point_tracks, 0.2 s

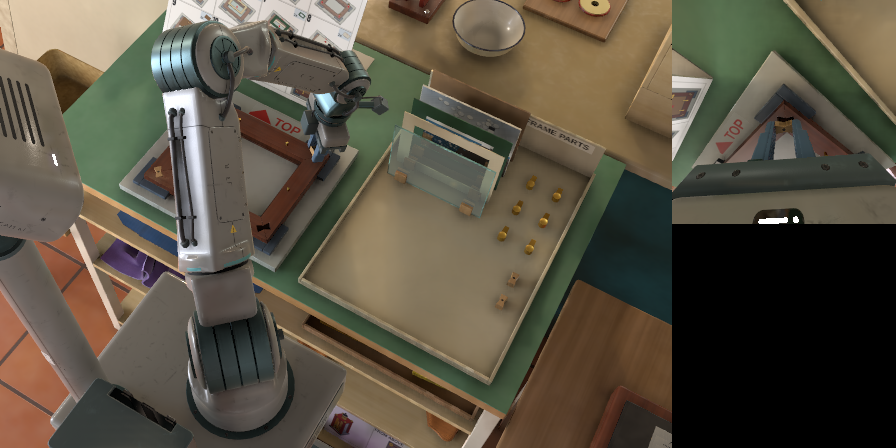R -37 -142 1559, -23 46 86, 25 88 -41, 22. Base. Camera 1319, 4 -52 -85
0: (329.8, 111.9, 1.456)
1: (312.7, 139.1, 1.568)
2: (318.1, 157.8, 1.551)
base: (0.000, 0.000, 0.000)

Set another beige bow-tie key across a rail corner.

0: (329.5, 114.0, 1.461)
1: (313.0, 143.0, 1.571)
2: (317.2, 157.6, 1.557)
